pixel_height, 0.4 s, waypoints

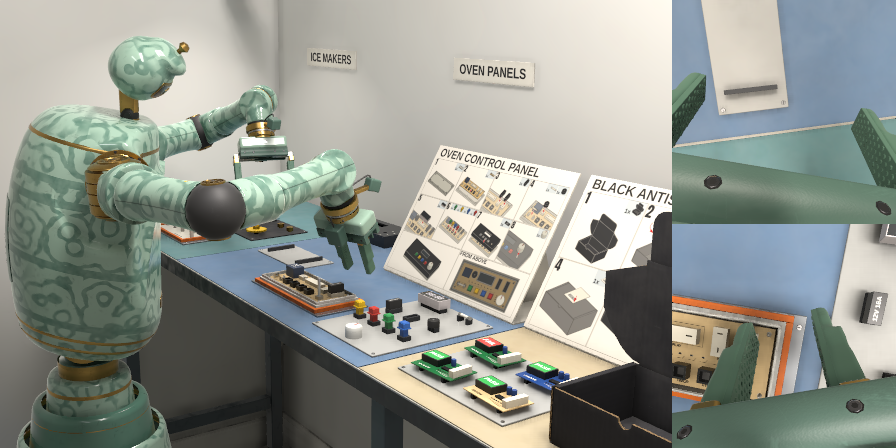R 42 471 1658, 25 90 34, 80 0 -60, 41. L -164 403 2067, 10 91 -40, -97 0 -23, 110. Base. Camera 556, 0 23 97, 100 0 0

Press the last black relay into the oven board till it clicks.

R369265085500565501500 L265188152 B500500500
